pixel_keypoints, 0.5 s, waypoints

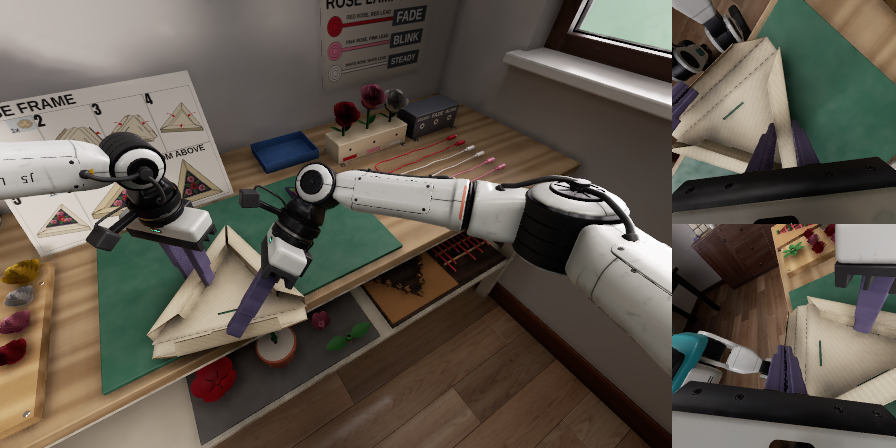R -157 162 477, -52 84 12, -23 -28 93, 2. L -263 98 573, 0 70 72, -97 -18 18, 28. Base. Head -6 46. Camera 1273, 0 -70 -72

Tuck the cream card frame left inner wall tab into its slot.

R438558472400656488401639495 L339513502353573501373580503 B500500500
